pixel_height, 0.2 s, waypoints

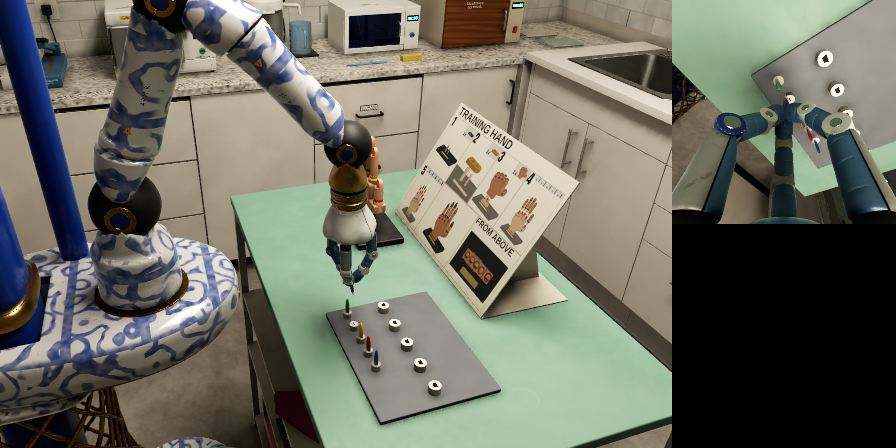R 29 609 833, 3 100 1, 75 -2 -66, 0, tips 0 -6 146, 7 4 146, -5 3 147. Base. Camera 715, 0 52 86, 100 -1 0

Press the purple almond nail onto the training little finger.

R342245136500500501500t500505497i492496495m508496495 B500500500
